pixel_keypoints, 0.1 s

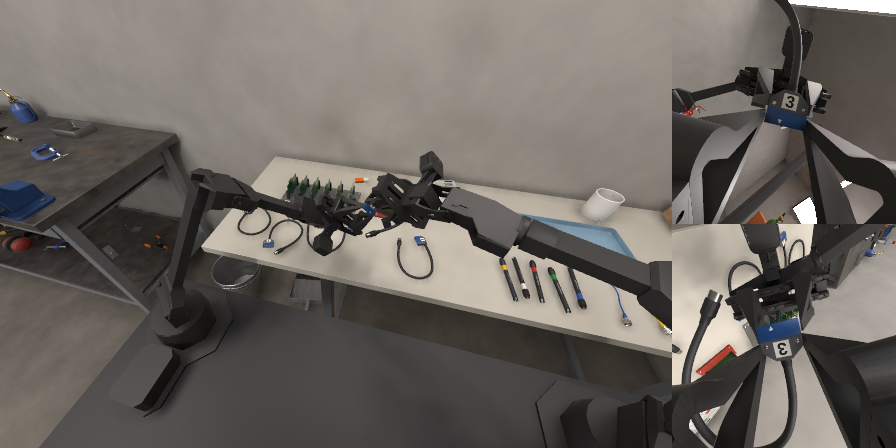R 89 -48 600, -52 -8 85, -72 -49 -48, 34. L 69 -29 610, 59 -7 -81, -72 -51 -48, 37. Camera 659, 0 -71 -71

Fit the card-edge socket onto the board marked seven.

R576469500543475496530461504 L499487500517468492538493507
